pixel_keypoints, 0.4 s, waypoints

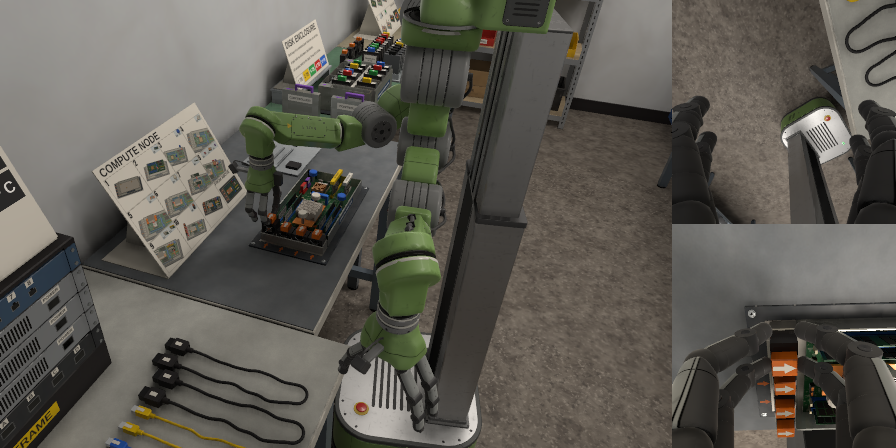R -187 -25 1381, -4 80 59, 32 -55 77, 19, tips 18 -18 147, 18 17 147, -18 18 147, -18 -18 147. L 79 255 829, -4 81 58, -74 -42 53, 126, tips 18 74 147, 18 -74 147, -18 -74 147, -18 74 147. Base. Camera 863, 4 -81 -58

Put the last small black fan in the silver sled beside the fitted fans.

R426432505426495507430484503t500500500i500500500m500490497r500510497 L557662500 B500500500
